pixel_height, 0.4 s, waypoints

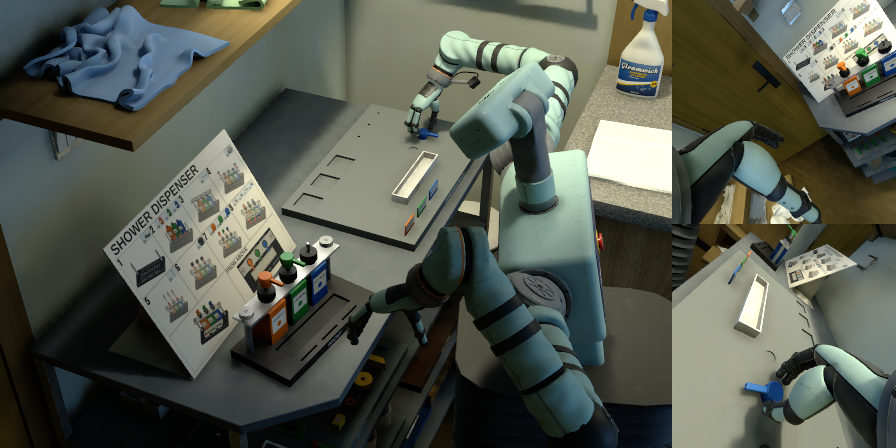R 185 1283 2024, 0 100 0, -83 0 -56, 32, tips 13 17 104, 20 62 105, 5 61 105. L 57 1014 1032, 0 100 0, 99 0 -15, 81, tips 13 10 103, 18 -89 104, 3 -90 105. Base. Camera 1329, -1 61 79, 100 2 0

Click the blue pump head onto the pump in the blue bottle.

R422131036500500500475t501520495i500491499m500490498 L388337315 B500500500
